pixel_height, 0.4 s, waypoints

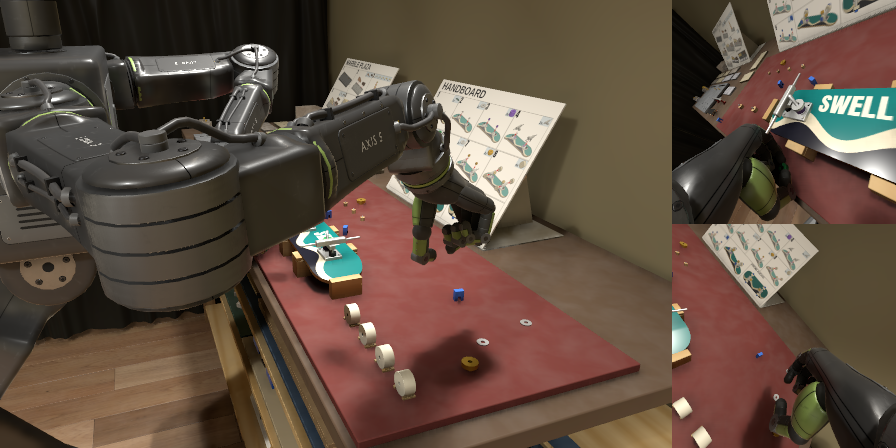R 132 296 636, 0 100 1, 77 0 64, 13, tips 18 27 106, 17 66 108, 6 44 74, -10 40 66, -22 39 59. L -138 415 932, 0 100 0, -26 0 -96, 2, tips 17 -34 106, 18 -58 108, 6 -44 71, -10 -40 63, -21 -39 56. Base. Camera 425, 0 36 93, 100 1 0

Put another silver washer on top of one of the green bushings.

R483282087500503501500t500501500i500500500m500500500r500500500l500500500 L262219074500504500498t501497499i501504498m500500495r500499496l500499497 B500500500
